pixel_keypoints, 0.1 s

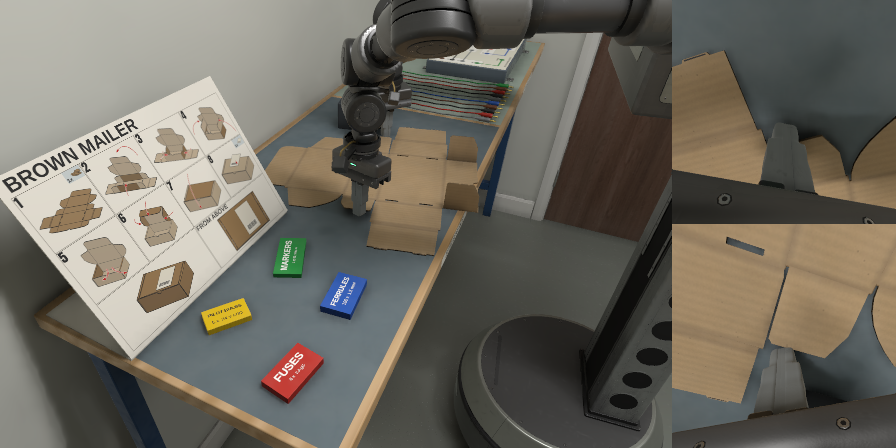R 129 -241 1216, 2 76 65, -95 21 -22, 0. L 47 -32 938, -1 84 55, -74 -37 56, 0. Base. Camera 566, -1 -80 -60

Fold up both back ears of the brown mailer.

R551285479553352480543354479 L526374497518453500529460497 B500500500
